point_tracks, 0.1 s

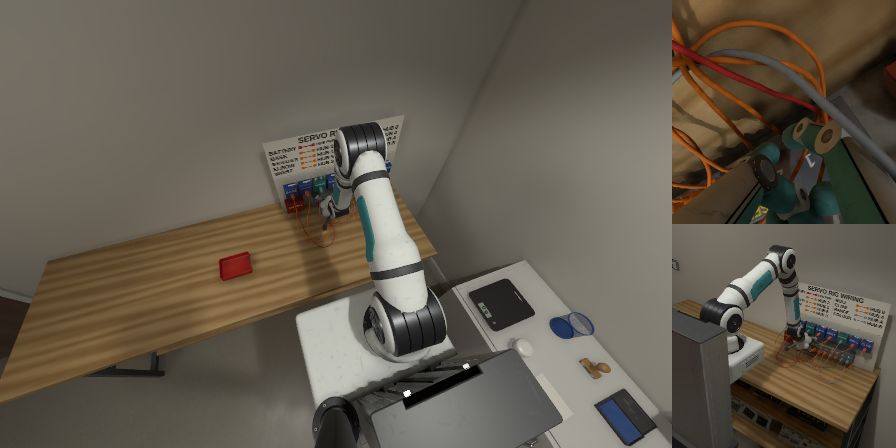R -41 -84 1130, -22 -8 97, -25 -96 -14, 35, tips 0 28 100, 12 -4 146, 16 19 107, -16 18 107, -11 -3 147. Camera 950, 0 -56 -83
0: (331.7, 206.3, 1.014)
1: (328.2, 211.4, 1.134)
2: (325.4, 200.6, 1.127)
3: (0.000, 0.028, 0.100)
4: (0.012, -0.004, 0.146)
5: (0.016, 0.019, 0.107)
6: (-0.016, 0.018, 0.107)
7: (-0.011, -0.003, 0.147)

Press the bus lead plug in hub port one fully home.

0: (331.7, 206.6, 1.013)
1: (328.2, 211.6, 1.133)
2: (325.4, 200.8, 1.126)
5: (0.016, 0.020, 0.107)
6: (-0.015, 0.019, 0.107)
